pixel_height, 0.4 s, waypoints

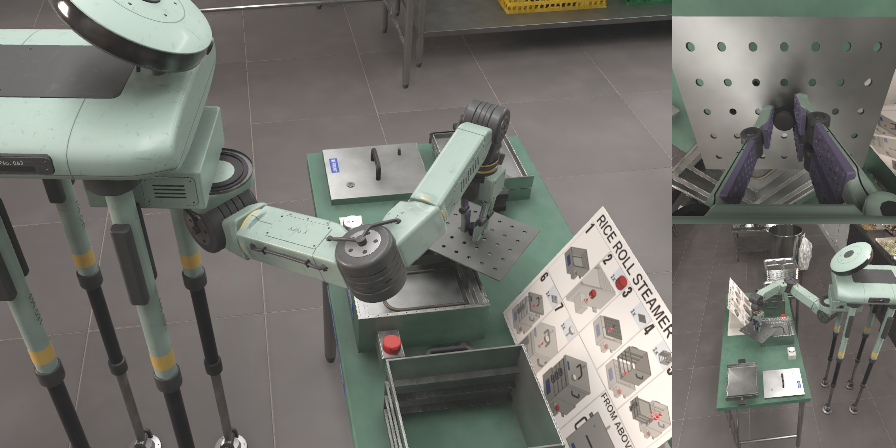R 261 975 1116, 2 100 0, 80 -1 -60, 20. Base. Camera 1125, -1 65 76, 100 1 0

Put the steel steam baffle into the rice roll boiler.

R430249139499436502480 B500500500
